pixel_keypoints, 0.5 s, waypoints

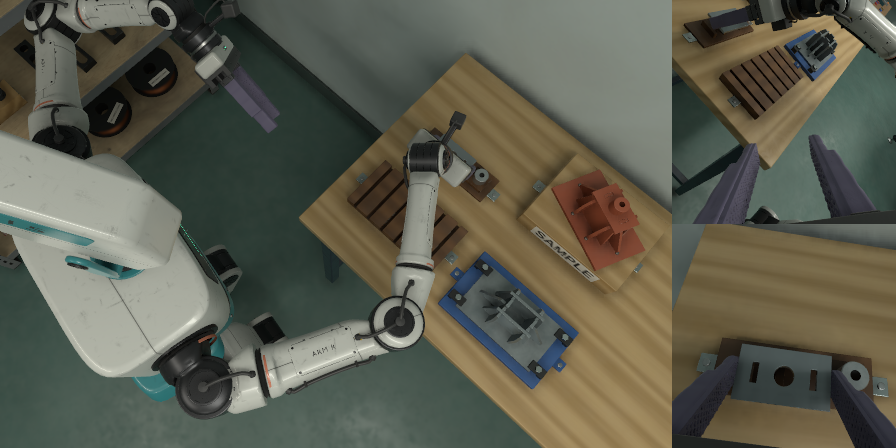R 262 -155 1182, 38 -15 91, 72 67 -19, 95. L -128 -206 1024, 61 66 44, 2 54 -84, 53. Base. Camera 1155, 0 -27 -96

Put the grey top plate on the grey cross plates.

R643515407630475416670526416 L391269500 B500500500
